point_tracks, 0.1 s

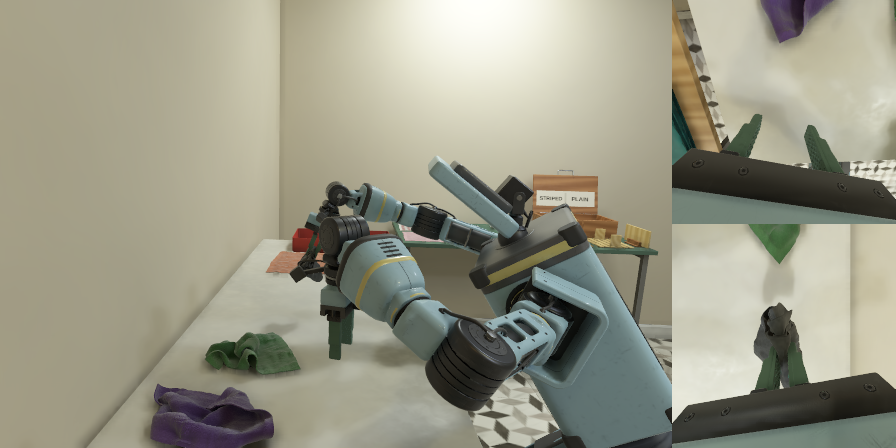R -76 93 1541, -39 90 18, -92 -39 -6, 11. L 10 224 897, -2 98 18, 32 -16 93, 60. Base. Camera 597, 3 -98 -19
0: (325.6, 218.2, 1.519)
1: (315.6, 254.1, 1.542)
2: (306.6, 250.3, 1.540)
10: (341.9, 281.5, 0.876)
11: (346.7, 335.5, 0.934)
12: (333.4, 352.5, 0.859)
base: (0.000, 0.000, 0.000)

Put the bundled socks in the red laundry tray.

0: (325.6, 218.2, 1.520)
1: (314.8, 253.7, 1.542)
2: (307.4, 250.6, 1.541)
10: (342.2, 281.4, 0.877)
11: (346.8, 335.4, 0.935)
12: (333.5, 352.3, 0.860)
base: (0.008, -0.016, 0.001)
